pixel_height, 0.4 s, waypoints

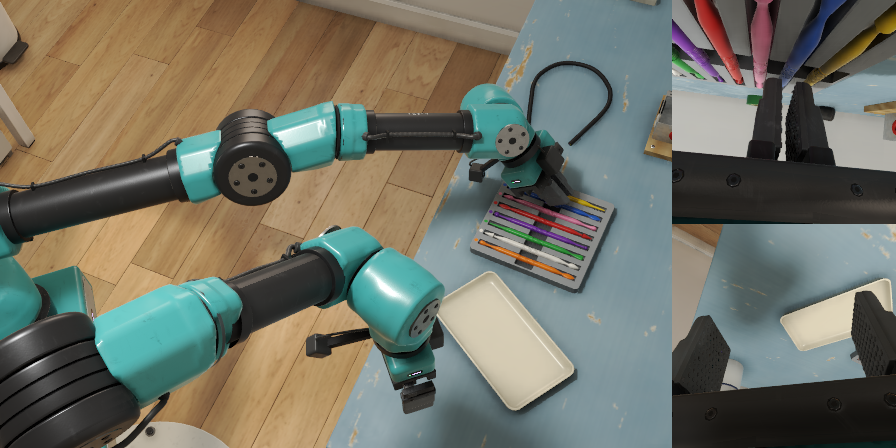R -18 1033 433, 0 100 0, -28 0 96, 94. L 241 1205 795, 58 75 -32, 48 0 88, 8. Camera 1249, -9 84 53, 99 10 0

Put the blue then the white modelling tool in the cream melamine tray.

R403365216 L556197033500500500501
